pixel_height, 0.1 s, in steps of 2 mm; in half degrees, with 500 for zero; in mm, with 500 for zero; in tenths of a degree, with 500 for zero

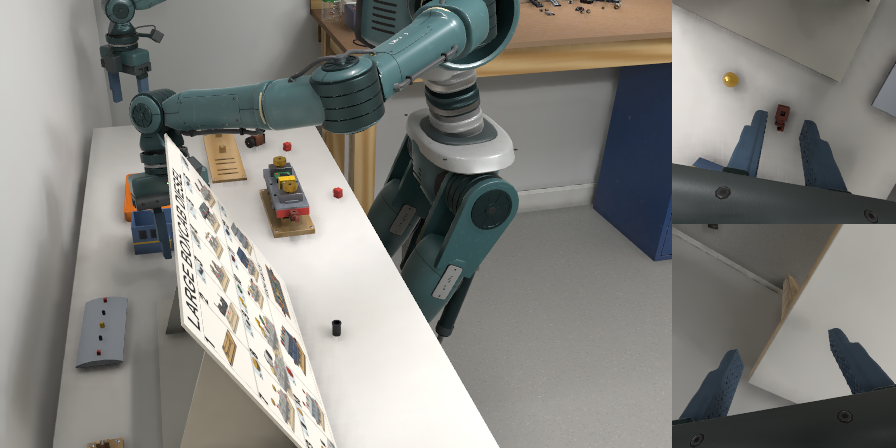R -464 574 1578, 0 100 0, 83 0 -56, 78. L -237 583 953, 10 97 -23, -91 0 -42, 31. Base. Camera 1485, 0 49 87, 100 0 0

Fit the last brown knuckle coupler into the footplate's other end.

R130099455 L181261438500502500500
